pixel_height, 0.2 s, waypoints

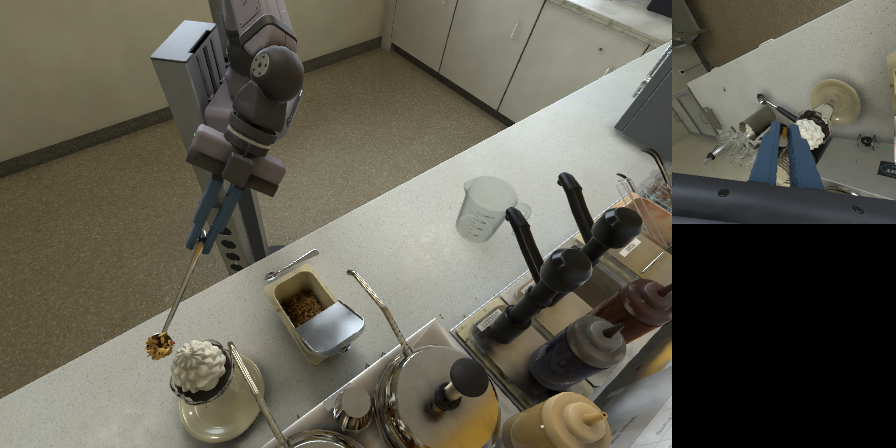R -197 474 324, -46 74 -49, 85 53 -1, 12. Camera 806, 2 79 61, 100 -3 0

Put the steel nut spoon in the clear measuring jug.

R211246324508486545488
